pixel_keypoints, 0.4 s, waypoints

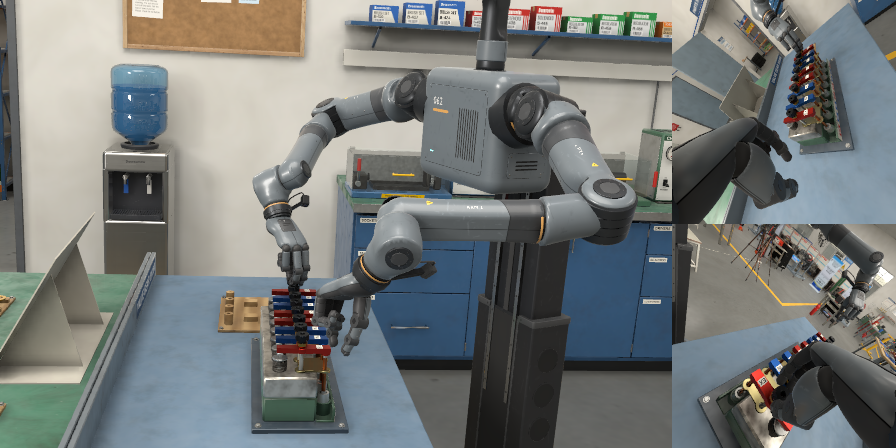R -97 120 1817, -5 97 23, 47 23 -85, 21, tips 17 30 124, 25 68 125, 6 66 124, -13 40 67. L 4 199 1345, -19 98 11, 66 21 -73, 13, tips 16 -26 123, 25 -67 125, 6 -43 74, -13 -40 67. Base. Camera 719, 5 -97 -23

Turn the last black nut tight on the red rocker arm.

R459503499458576496455581503t501510497i500494499m500495499r500500495 L515572500507679501496671498t500500500i500501500m500500500r500500500 B500500501
